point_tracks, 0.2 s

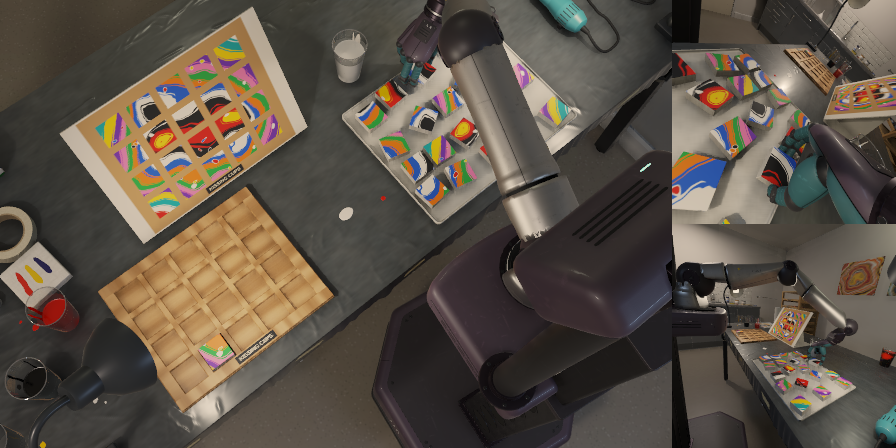R 181 -330 1614, 0 33 94, -63 73 -25, 45, tips 15 16 125, 24 76 126, 7 76 125, -10 40 61, -21 40 55. Base. Camera 1448, 0 -34 -94
0: (425.2, 38.2, 1.500)
1: (428.3, 59.4, 1.622)
2: (409.9, 80.1, 1.605)
3: (0.015, 0.016, 0.125)
4: (0.024, 0.076, 0.126)
5: (0.007, 0.076, 0.125)
6: (-0.010, 0.040, 0.061)
7: (-0.021, 0.040, 0.055)
base: (0.000, 0.000, 0.000)

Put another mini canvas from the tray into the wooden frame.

0: (420.7, 38.9, 1.469)
1: (423.1, 63.7, 1.588)
2: (406.4, 78.3, 1.577)
3: (0.016, 0.030, 0.123)
4: (0.023, 0.069, 0.125)
5: (0.006, 0.069, 0.123)
6: (-0.010, 0.041, 0.058)
7: (-0.021, 0.040, 0.054)
